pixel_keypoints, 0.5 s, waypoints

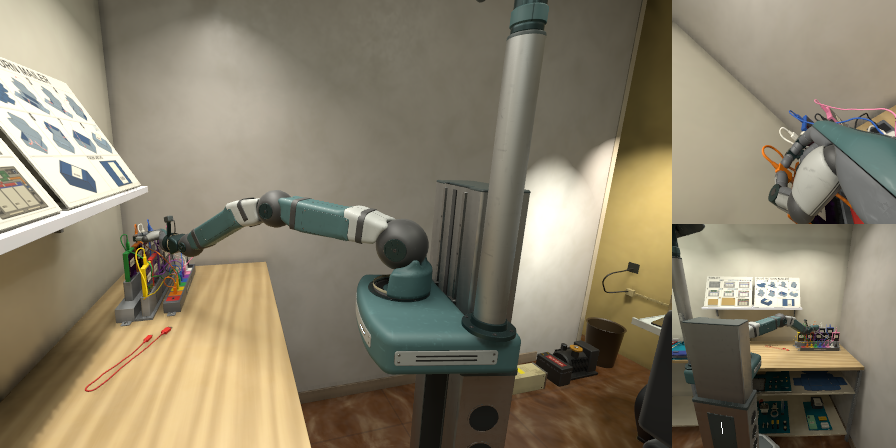R -678 43 1100, -98 4 -19, -19 -14 97, 1, tips 17 35 106, 18 57 108, 7 45 63. Base. Camera 501, 3 -98 -20

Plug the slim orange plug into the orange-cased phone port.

R337517500298521505299519496t501508496i501492496m500500500 B500500500
